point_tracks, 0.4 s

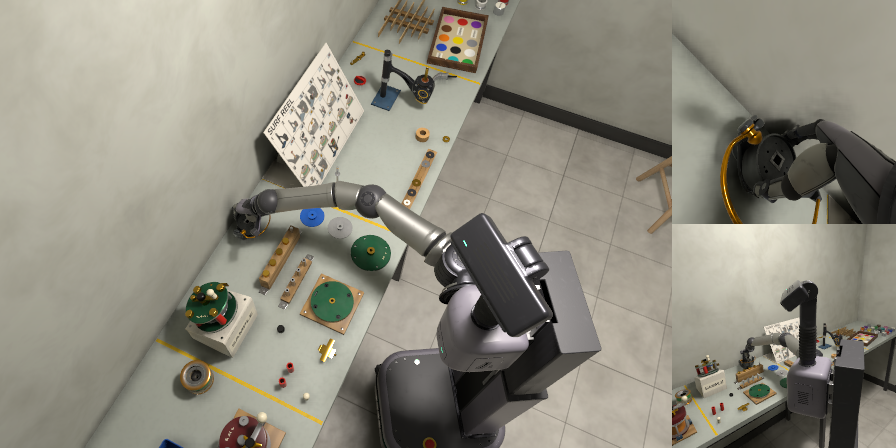R -276 -8 1696, 0 49 87, -87 -43 25, 61, tips 14 4 105, 20 79 107, 4 78 105, -8 34 51. Base. Camera 1515, 0 -50 -87
0: (241.0, 199.9, 1.592)
1: (257.6, 225.9, 1.686)
2: (236.2, 214.8, 1.706)
3: (0.014, 0.004, 0.105)
4: (0.020, 0.079, 0.107)
5: (0.004, 0.078, 0.105)
6: (-0.008, 0.034, 0.051)
base: (0.000, 0.000, 0.000)

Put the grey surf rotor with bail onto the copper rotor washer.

0: (240.6, 196.4, 1.571)
1: (255.4, 221.8, 1.668)
2: (237.7, 212.6, 1.684)
3: (0.013, 0.031, 0.102)
4: (0.019, 0.070, 0.108)
5: (0.005, 0.061, 0.103)
6: (-0.008, 0.035, 0.048)
